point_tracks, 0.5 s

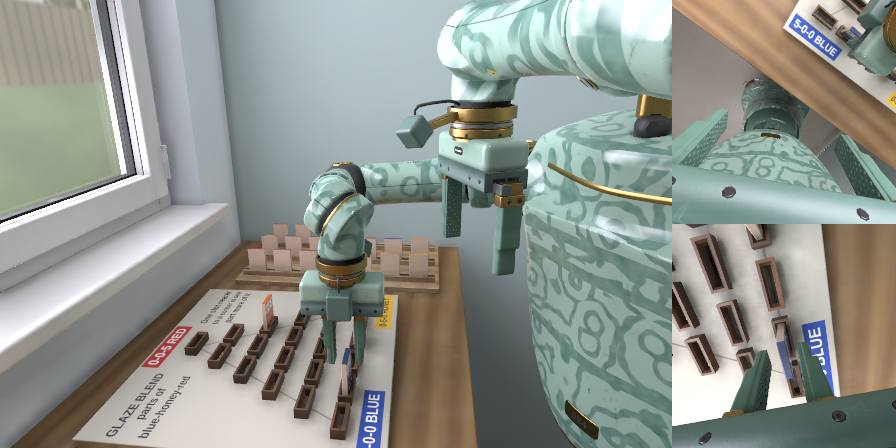R 14 186 680, 5 95 31, 99 0 -15, 28. L 157 22 535, 4 95 31, -20 -29 93, 110. Base. Camera 466, -4 -95 -31
0: (341.1, 276.3, 0.643)
1: (328.0, 352.1, 0.684)
2: (361.4, 353.6, 0.676)
10: (479.4, 135.1, 0.499)
11: (449.3, 225.1, 0.596)
12: (505.1, 263.5, 0.475)
base: (0.000, 0.000, 0.000)

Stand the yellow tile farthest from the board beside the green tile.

0: (335.8, 216.8, 0.698)
1: (323.2, 290.6, 0.737)
2: (354.1, 288.2, 0.741)
10: (479.6, 135.0, 0.499)
11: (449.5, 225.0, 0.596)
12: (505.2, 263.3, 0.475)
